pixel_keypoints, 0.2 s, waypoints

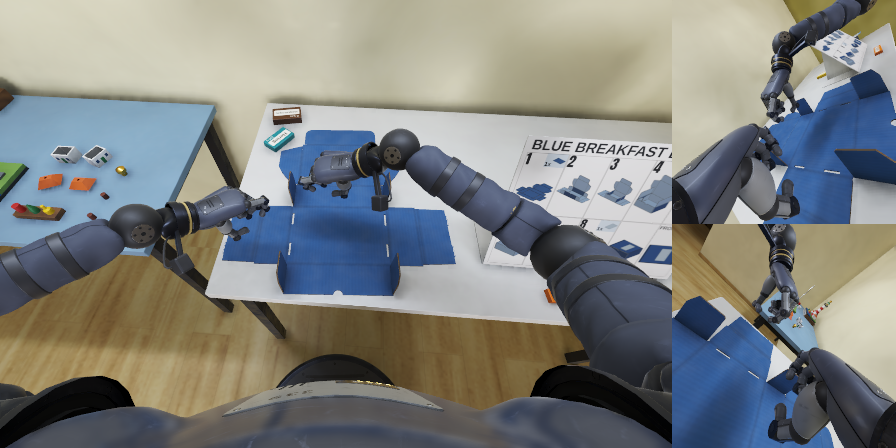R -31 -73 668, -21 35 91, -97 -20 -15, 22, tips 16 21 106, 17 72 107, 6 43 74, -10 40 66, -21 39 60. L -175 -2 626, 33 30 90, -71 70 3, 22, tips 16 -21 107, 17 -72 108, 6 -43 74, -10 -40 66, -22 -39 60. Base. Head -1 58. Camera 636, 0 -53 -85

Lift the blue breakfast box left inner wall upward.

R474400527482439528461436529t500499500i500500500m500500500l501500499 L369469506400507509414482512t500500500i500500500m500500500r500500500l500500500
